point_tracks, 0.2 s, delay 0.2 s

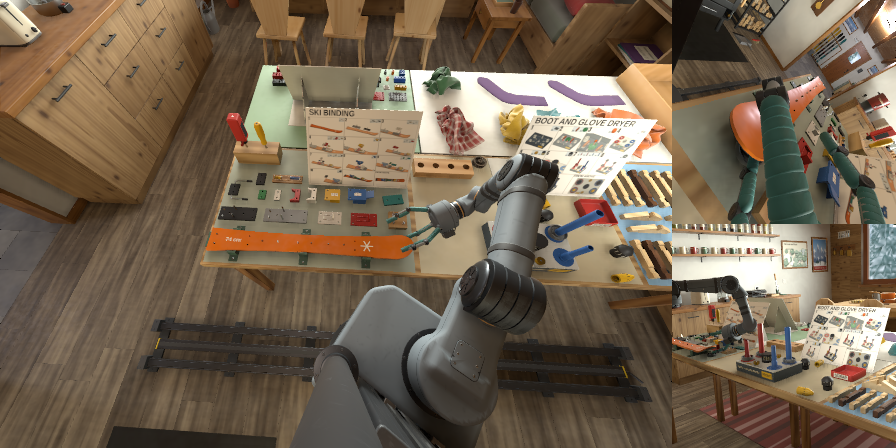R 210 48 806, -89 43 17, -32 -30 -90, 112. Base. Camera 828, 0 -44 -90
0: (428.0, 221.8, 0.786)
1: (396.6, 241.0, 0.865)
2: (393.4, 231.7, 0.746)
base: (0.000, 0.000, 0.000)

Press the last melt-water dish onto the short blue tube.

0: (424.6, 224.3, 0.796)
1: (393.9, 243.0, 0.876)
2: (390.4, 234.2, 0.757)
